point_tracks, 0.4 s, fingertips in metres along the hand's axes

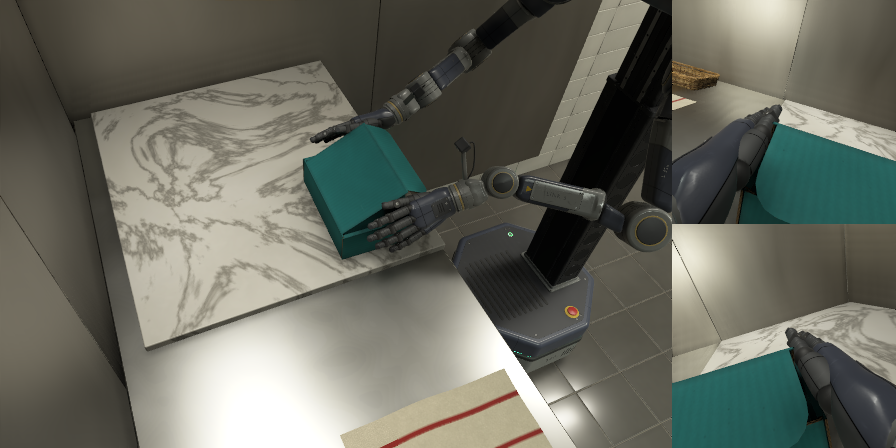R 45 -151 1306, -26 96 -7, -96 -27 -7, 28, tips 52 105 74, 27 144 97, 5 154 102, -18 145 97, -40 123 85. L 111 -29 1206, -75 7 65, 55 -48 69, 28, tips 51 -106 74, 27 -144 97, 5 -153 102, -18 -145 97, -40 -123 85. Base. Camera 986, 2 -63 -77
0: (368.0, 108.9, 1.314)
1: (364.5, 160.9, 1.308)
2: (344.5, 155.1, 1.305)
3 thumb: (0.052, 0.105, 0.074)
4 index: (0.027, 0.144, 0.097)
5 middle: (0.005, 0.154, 0.102)
6 ring: (-0.018, 0.145, 0.097)
7 little: (-0.040, 0.123, 0.085)
10: (435.5, 203.9, 1.128)
11: (392.1, 204.1, 1.223)
12: (381.2, 214.4, 1.190)
13 thumb: (0.051, -0.106, 0.074)
14 index: (0.027, -0.144, 0.097)
15 middle: (0.005, -0.153, 0.102)
16 ring: (-0.018, -0.145, 0.097)
17 little: (-0.040, -0.123, 0.085)
base: (0.000, 0.000, 0.000)

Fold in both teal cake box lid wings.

0: (369.7, 113.1, 1.317)
1: (365.4, 165.8, 1.327)
2: (345.0, 159.6, 1.319)
3 thumb: (0.057, 0.102, 0.075)
7 little: (-0.040, 0.123, 0.086)
10: (433.8, 204.9, 1.137)
11: (393.7, 210.8, 1.237)
12: (381.8, 219.7, 1.203)
13 thumb: (0.053, -0.104, 0.075)
14 index: (0.027, -0.144, 0.098)
